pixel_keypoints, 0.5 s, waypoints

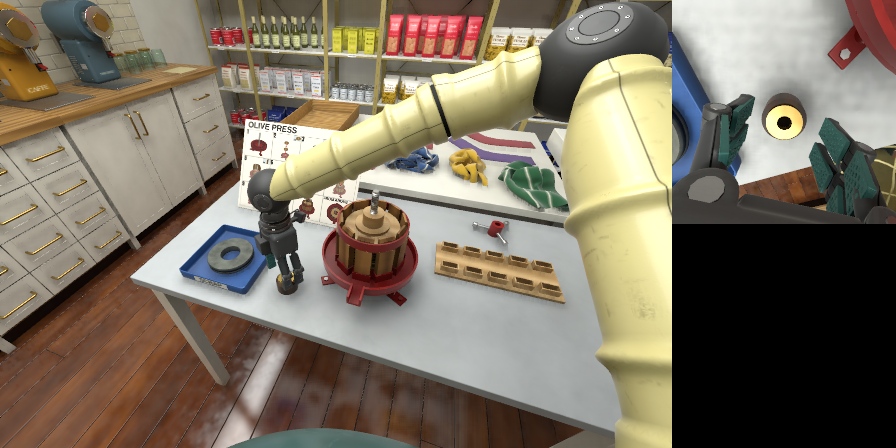R -127 115 683, 0 77 64, 60 51 -62, 72. Head 11 40. Camera 1352, 0 -77 -64

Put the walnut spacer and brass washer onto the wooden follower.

R444524523440559520458593522 E501500
